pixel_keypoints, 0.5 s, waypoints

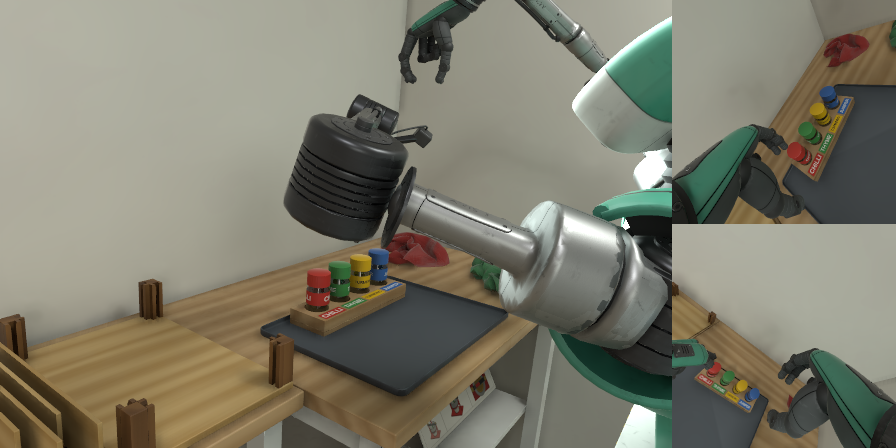R 166 -276 996, -4 97 24, -79 -17 58, 45, tips 16 17 124, 24 77 125, 7 77 125, -10 40 66, -21 39 60. L 18 7 940, -6 97 23, 37 24 -90, 68, tips 15 -5 124, 23 -88 125, 6 -88 125, -10 -40 66, -21 -39 60. Base. Camera 449, 5 -97 -24

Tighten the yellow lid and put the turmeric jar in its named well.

done
